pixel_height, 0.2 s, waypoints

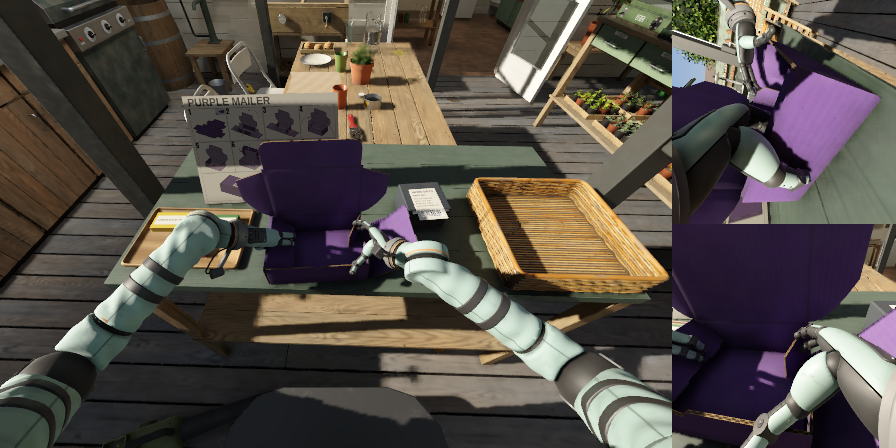R 37 514 344, -74 67 6, 11 3 99, 81, tips 13 -31 89, 18 109 90, -3 106 98. L -148 540 370, 12 90 42, -98 18 -10, 50, tips 13 -10 105, 18 -74 105, 4 -72 105. Base. Head 0 45. Camera 579, 0 78 63, 100 0 0

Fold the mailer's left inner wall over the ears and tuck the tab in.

R350248058497500501500t496501500i490494502m502498501 L277244037499499506478t500494500i500508500m500506500 B500500500 E501500
